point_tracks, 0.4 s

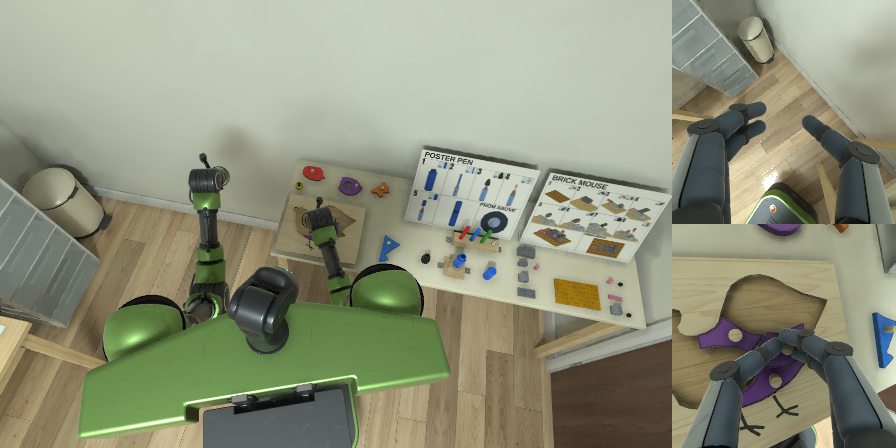R -28 -2 1541, 40 9 91, 91 11 -41, 1, tips 0 -9 145, 12 3 144, -12 14 146. L -454 -139 1390, -58 5 81, 73 -40 55, 39, tips 0 29 145, 12 -27 146, -12 -27 146. Base. Camera 2176, 4 -47 -88
0: (313.3, 219.4, 1.431)
1: (325.0, 222.2, 1.545)
2: (330.0, 222.8, 1.537)
3: (0.000, -0.009, 0.145)
4: (0.012, 0.003, 0.144)
5: (-0.012, 0.014, 0.146)
10: (214.2, 177.1, 1.293)
11: (209.9, 179.3, 1.407)
12: (194.1, 185.3, 1.374)
13: (0.000, 0.029, 0.145)
14: (0.012, -0.027, 0.146)
15: (-0.012, -0.027, 0.146)
base: (0.000, 0.000, 0.000)

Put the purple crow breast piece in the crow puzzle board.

0: (313.9, 220.0, 1.435)
1: (325.1, 222.5, 1.549)
2: (329.9, 223.0, 1.542)
3: (0.000, -0.004, 0.142)
4: (0.012, 0.004, 0.145)
5: (-0.012, 0.005, 0.142)
10: (214.3, 177.2, 1.293)
11: (209.9, 179.3, 1.407)
12: (194.1, 185.3, 1.374)
